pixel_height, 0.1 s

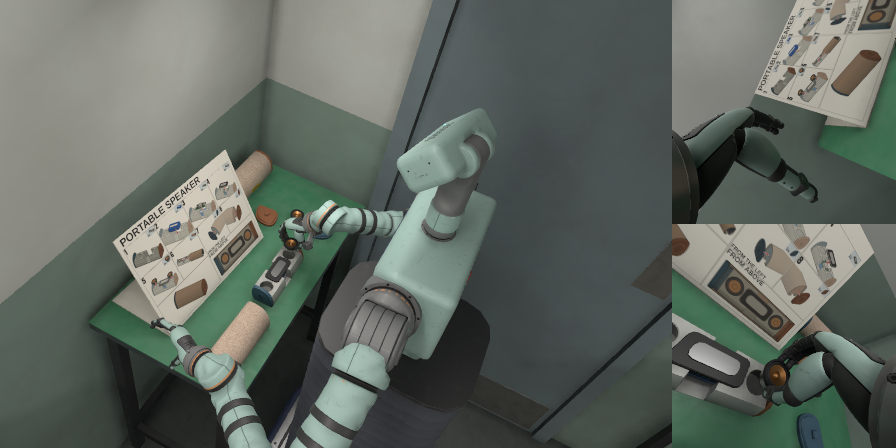R 82 1177 1033, 1 100 1, -77 0 64, 37, tips 13 15 104, 18 65 105, 3 64 105. L -185 1129 645, -58 79 19, 46 51 -72, 81, tips 13 10 103, 18 -89 104, 3 -89 105. Base. Camera 1263, 13 72 69, 98 -18 0

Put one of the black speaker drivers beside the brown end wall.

R290245080498500500485t501514497i499491498m500495499 L164344134 B500500500
